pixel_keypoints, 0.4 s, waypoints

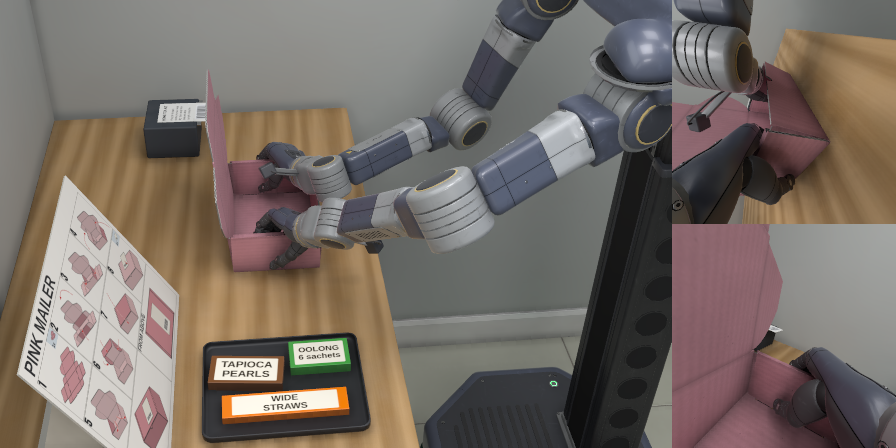R -149 -87 1836, -50 46 74, -19 -89 42, 8, tips 12 32 124, 21 57 124, 4 52 124, -12 55 121, -29 56 110. L -109 60 1659, -53 65 55, 15 70 -70, 8, tips 13 -32 124, 21 -54 123, 5 -57 124, -13 -57 121, -27 -59 109. Base. Camera 1080, 1 -79 -61

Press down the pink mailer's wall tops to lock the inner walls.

R453400503425450505424436503t504516495i500498499m500499500r500500500l502499499 L473482498439554501439542498t502487496i500503500m500503500r500502500l500502499
